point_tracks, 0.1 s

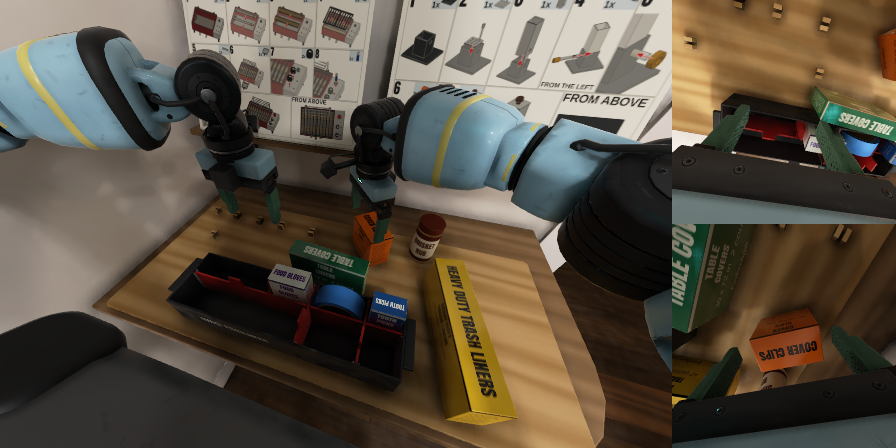R 68 -11 507, 0 72 69, -33 -65 68, 110. L -157 -25 428, 0 72 70, 95 21 -21, 82. Base. Camera 476, 0 -72 -70
0: (371.2, 171.3, 0.423)
1: (378.5, 238.2, 0.462)
2: (354.1, 201.2, 0.551)
10: (232.9, 151.0, 0.344)
11: (276.8, 215.4, 0.417)
12: (230.1, 204.9, 0.439)
base: (0.000, 0.000, 0.000)

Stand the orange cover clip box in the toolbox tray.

0: (371.3, 173.9, 0.428)
1: (378.5, 239.8, 0.467)
2: (354.4, 202.8, 0.556)
10: (232.9, 151.1, 0.345)
11: (276.8, 215.5, 0.417)
12: (230.1, 205.0, 0.439)
